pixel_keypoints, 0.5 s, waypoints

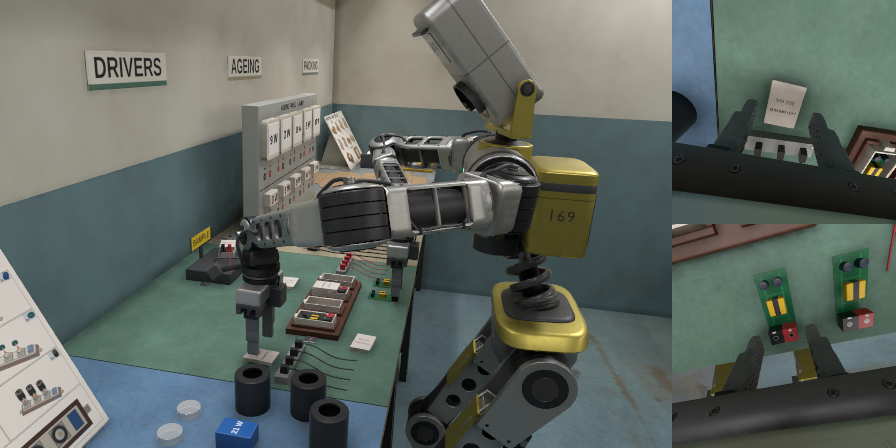R 144 150 1281, -4 96 29, 20 -28 94, 47. L -140 214 1002, -4 96 29, 27 -27 92, 58. Base. Camera 545, 4 -96 -29

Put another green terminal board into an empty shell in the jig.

R563525501558601509559590493
